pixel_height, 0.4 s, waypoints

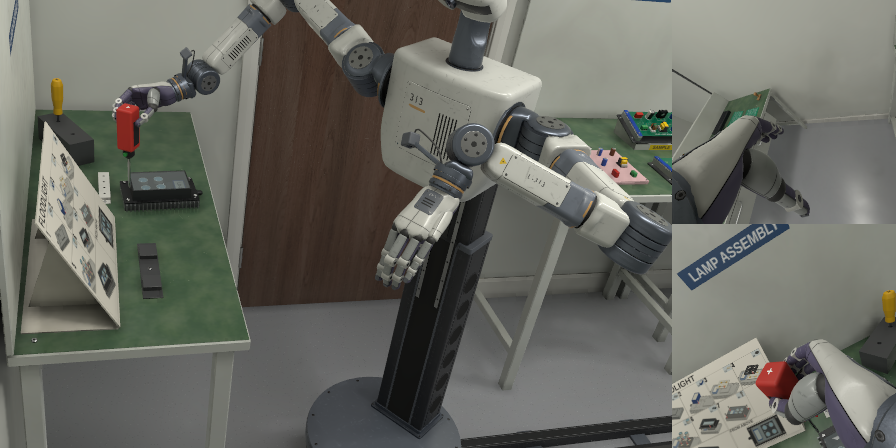R -372 879 1757, -25 43 -87, -96 -2 26, 36, tips 15 22 124, 20 73 125, 3 73 125, -13 72 122, -28 71 109. L 224 755 1108, 0 100 0, 64 0 77, 96, tips 15 12 123, 21 -106 124, 4 -106 125, -13 -107 122, -28 -104 102. Base. Camera 1130, 8 53 84, 99 -14 0

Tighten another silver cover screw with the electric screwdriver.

R156098308500509500485t503533489i501481495m501491497r501495499l500500500 L404261376500500500500 B500500500
